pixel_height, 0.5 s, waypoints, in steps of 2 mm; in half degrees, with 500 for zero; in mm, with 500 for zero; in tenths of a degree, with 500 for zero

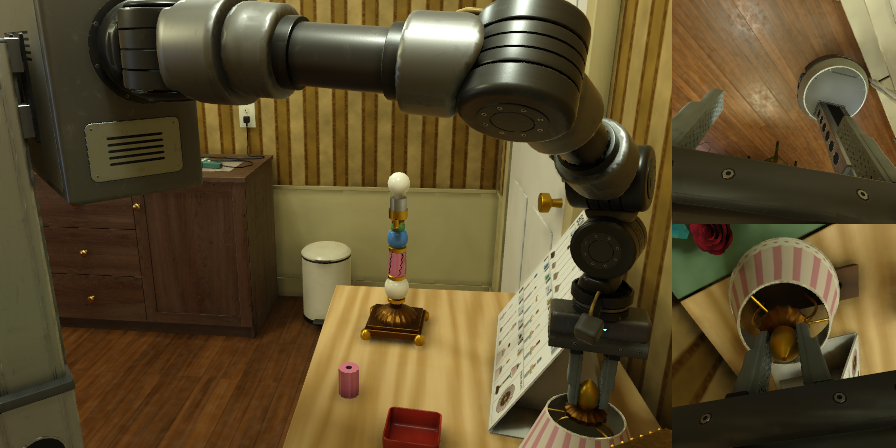R 319 440 639, 0 100 -1, -95 0 32, 25. L -406 91 1421, 0 100 0, 59 0 -81, 110. Base. Camera 1364, 0 31 95, 100 1 0

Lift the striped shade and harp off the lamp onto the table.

R587395461500500501518 L166080637 B500500500
